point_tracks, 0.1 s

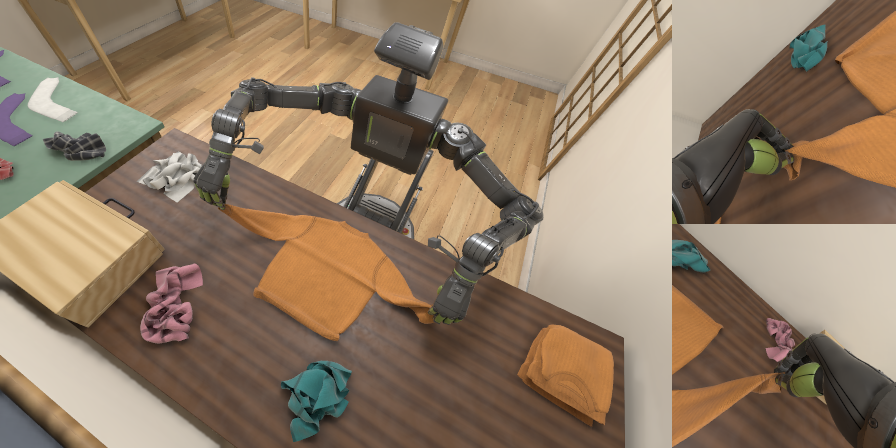R -331 -60 865, -10 65 75, -37 68 -64, 0, tips 14 44 124, 22 54 126, 4 43 123, -13 47 121, -27 49 110. L 270 238 821, -5 56 83, 48 -71 51, 0, tips 14 -39 125, 21 -52 126, 5 -50 125, -13 -47 122, -28 -50 110. Base. Camera 886, 5 -56 -83
0: (212.0, 169.7, 0.775)
1: (222.9, 200.1, 0.871)
2: (218.7, 204.5, 0.859)
3: (0.014, 0.044, 0.124)
4: (0.022, 0.054, 0.126)
5: (0.004, 0.043, 0.123)
6: (-0.013, 0.047, 0.121)
7: (-0.027, 0.049, 0.110)
10: (449.1, 293.9, 0.722)
11: (434.3, 306.5, 0.826)
12: (432.0, 312.8, 0.816)
13: (0.014, -0.039, 0.125)
14: (0.021, -0.052, 0.126)
15: (0.005, -0.050, 0.125)
16: (-0.013, -0.047, 0.122)
17: (-0.028, -0.050, 0.110)
base: (0.000, 0.000, 0.000)

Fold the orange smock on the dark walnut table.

0: (217.3, 172.4, 0.757)
1: (227.3, 203.7, 0.853)
2: (223.2, 208.2, 0.840)
3: (0.021, 0.084, 0.099)
4: (0.018, 0.028, 0.113)
5: (0.006, 0.035, 0.119)
7: (-0.027, 0.050, 0.110)
10: (449.1, 293.9, 0.722)
11: (434.2, 306.5, 0.826)
12: (431.9, 312.8, 0.816)
13: (0.021, -0.083, 0.099)
14: (0.019, -0.026, 0.113)
15: (0.005, -0.038, 0.119)
16: (-0.013, -0.048, 0.122)
